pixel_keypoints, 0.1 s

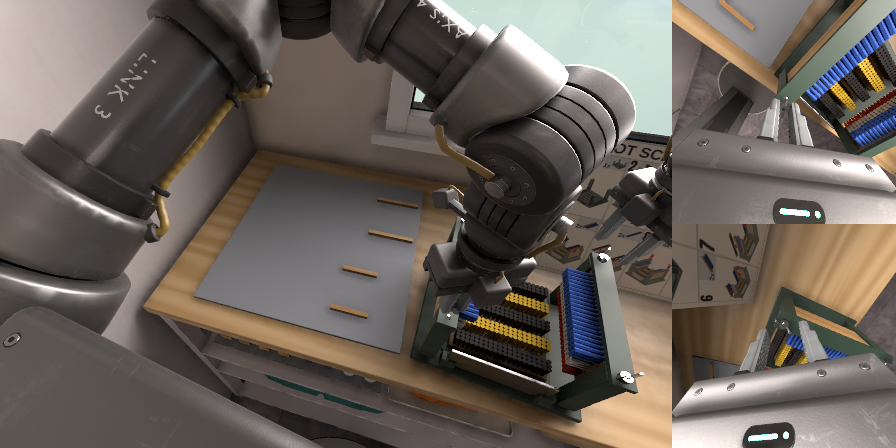R 469 36 532, 0 65 76, 25 73 -63, 42. L 168 112 455, -1 65 76, 99 -10 10, 14. Base. Camera 630, 0 -66 -76

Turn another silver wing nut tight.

R835452500 L645553523622621516610623521 B500500500
